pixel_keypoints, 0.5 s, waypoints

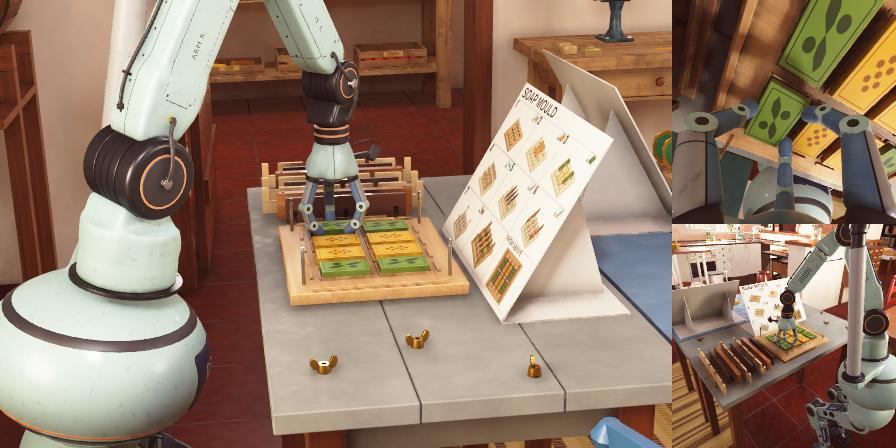R -6 2 1844, 1 95 32, 11 32 -94, 51, tips 0 -41 147, 25 16 145, -24 16 145. Base. Camera 622, -3 -95 -31

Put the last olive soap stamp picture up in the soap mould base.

R495405501495497497498512505t500502500i500499500m500498500
